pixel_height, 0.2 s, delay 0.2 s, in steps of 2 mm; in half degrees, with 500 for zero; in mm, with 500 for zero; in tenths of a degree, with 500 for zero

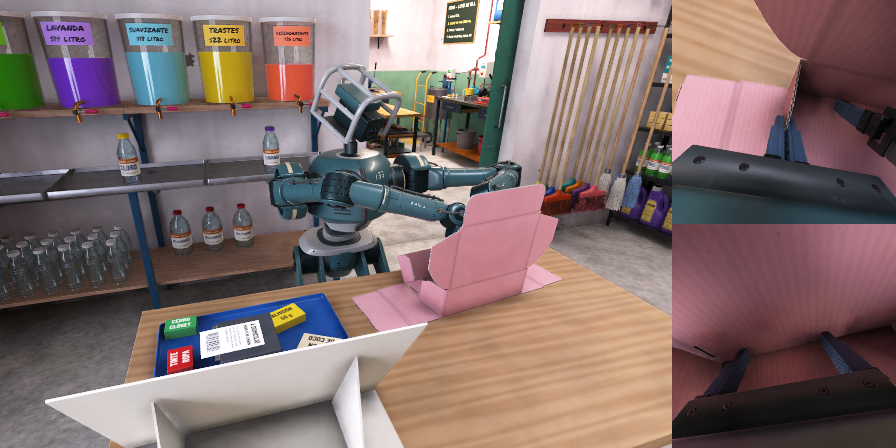R 342 561 829, 19 86 -48, 93 0 36, 100. L 459 534 933, 20 81 -55, -94 -1 -35, 2. Base. Camera 1429, 0 40 92, 100 0 0

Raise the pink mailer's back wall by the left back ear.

R458275457505497502460 L503268444504499502498 B500500500
